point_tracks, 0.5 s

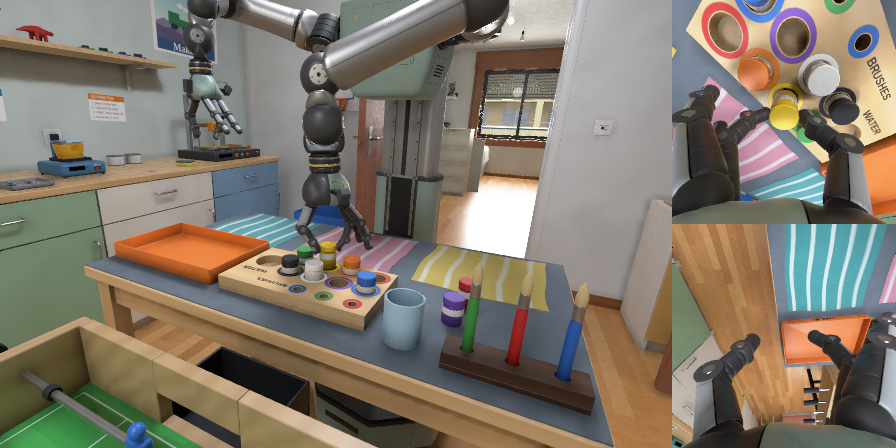R -356 -250 970, -2 96 28, 88 15 -44, 56, tips 0 -38 145, 23 99 132, 0 36 147, -23 99 132. L -16 41 705, 3 96 30, -95 12 -29, 28, tips 0 24 144, 23 -78 145, 0 -22 146, -23 -78 145. Base. Camera 318, 2 -96 -29
0: (201.5, 85.0, 0.936)
1: (195.3, 131.3, 0.986)
2: (215.3, 132.2, 0.953)
3: (0.000, -0.038, 0.145)
4: (0.023, 0.099, 0.132)
5: (0.000, 0.036, 0.147)
6: (-0.023, 0.099, 0.132)
10: (324.7, 184.3, 0.669)
11: (315.2, 245.4, 0.698)
12: (338.2, 242.1, 0.712)
13: (0.000, 0.024, 0.144)
14: (0.023, -0.078, 0.145)
15: (0.000, -0.022, 0.146)
16: (-0.023, -0.078, 0.145)
base: (0.000, 0.000, 0.000)

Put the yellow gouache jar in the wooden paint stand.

0: (201.5, 85.0, 0.936)
1: (195.3, 131.3, 0.987)
2: (215.4, 132.2, 0.953)
4: (0.023, 0.103, 0.128)
6: (-0.023, 0.103, 0.128)
10: (324.4, 188.4, 0.671)
11: (318.5, 248.6, 0.702)
12: (334.5, 246.3, 0.711)
13: (0.000, 0.011, 0.141)
14: (0.023, -0.077, 0.145)
15: (0.000, -0.003, 0.139)
16: (-0.023, -0.077, 0.145)
